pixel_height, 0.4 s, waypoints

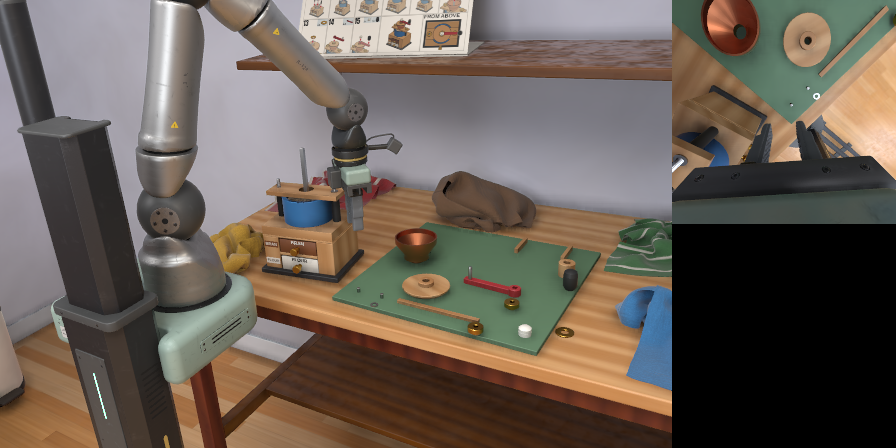R -2 488 1168, 0 100 0, 23 0 -97, 32. Base. Camera 649, -3 39 92, 100 8 0

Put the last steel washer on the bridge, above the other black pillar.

R372288047500500499500 B500500500
